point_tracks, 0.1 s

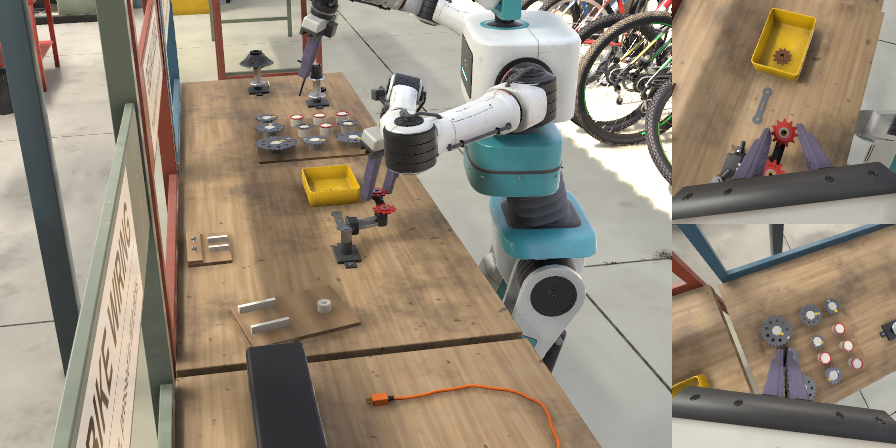R -84 -407 2263, -29 80 53, 38 -41 83, 4. L 91 -74 1839, -17 74 65, 81 -27 52, 48. Base. Camera 799, -2 -91 -42
0: (316.1, 30.2, 2.199)
1: (301.8, 72.4, 2.253)
2: (305.5, 70.0, 2.273)
10: (388.5, 145.2, 1.761)
11: (388.7, 185.4, 1.857)
12: (364.4, 193.0, 1.821)
base: (0.000, 0.000, 0.000)

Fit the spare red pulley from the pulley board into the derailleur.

0: (316.1, 30.2, 2.199)
1: (302.1, 72.2, 2.254)
2: (305.2, 70.2, 2.271)
10: (388.6, 146.5, 1.762)
11: (387.0, 187.1, 1.855)
12: (366.3, 193.6, 1.825)
